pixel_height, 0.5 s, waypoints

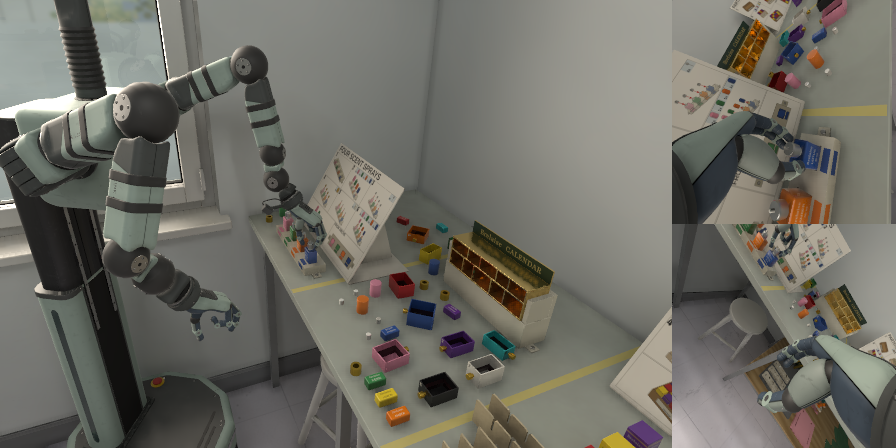R -231 608 703, 0 100 -1, 82 1 57, 48, tips 13 9 105, 20 69 105, 6 70 105, -8 33 55. L -62 625 1095, -1 100 0, -97 0 22, 27, tips 12 -19 105, 19 -59 105, 5 -59 105, -9 -34 55. Base. Camera 708, 1 46 89, 100 -2 0

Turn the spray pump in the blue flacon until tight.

R215329100500500500501t500500500i500499500m500500500r500500500 L309242083501388500501t500500499i500500500m500500500r500500500 B500500500
